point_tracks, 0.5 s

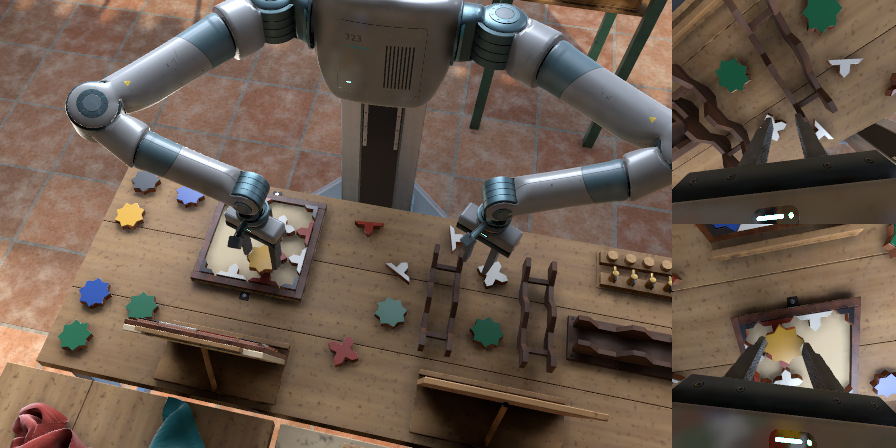R -174 75 1545, 1 53 85, -87 -42 27, 69. L 324 86 1512, 0 53 85, -80 -51 32, 42. Base. Camera 1429, -1 -53 -85
0: (255.4, 228.3, 1.443)
1: (276.9, 263.3, 1.533)
2: (245.3, 247.1, 1.556)
10: (486.2, 233.8, 1.410)
11: (464.5, 253.5, 1.522)
12: (487.7, 267.7, 1.502)
base: (0.000, 0.000, 0.000)

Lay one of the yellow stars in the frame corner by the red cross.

0: (277.7, 238.0, 1.447)
1: (295.2, 272.5, 1.537)
2: (268.8, 255.9, 1.561)
10: (502.5, 249.3, 1.442)
11: (479.4, 269.1, 1.552)
12: (504.0, 280.4, 1.536)
